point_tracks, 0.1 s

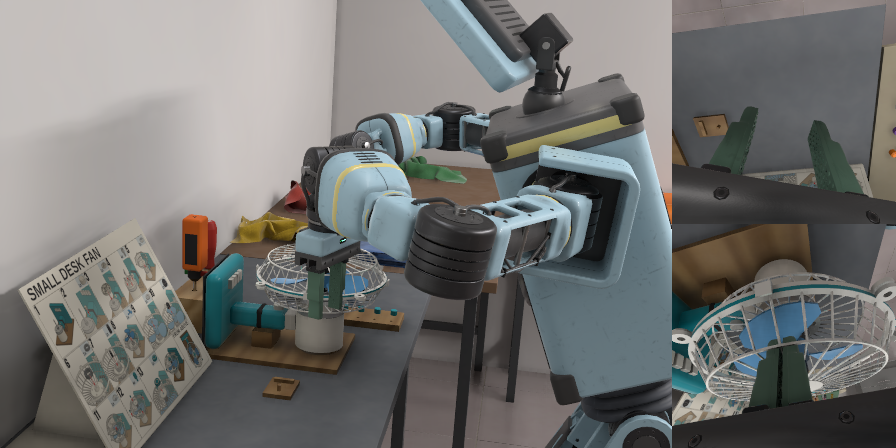R -5 41 1940, -18 93 -33, 97 11 -21, 1. L -15 122 1482, -5 96 26, -52 20 -83, 46. Base. Camera 734, 5 -96 -26
0: (343.0, 188.2, 1.979)
1: (327.2, 243.4, 1.942)
2: (337.7, 244.7, 1.938)
10: (328.5, 227.5, 1.451)
11: (312.9, 310.3, 1.455)
12: (336.1, 298.5, 1.510)
base: (0.000, 0.000, 0.000)

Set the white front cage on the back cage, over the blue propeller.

0: (343.0, 188.1, 1.979)
1: (325.6, 243.1, 1.943)
2: (339.5, 244.8, 1.937)
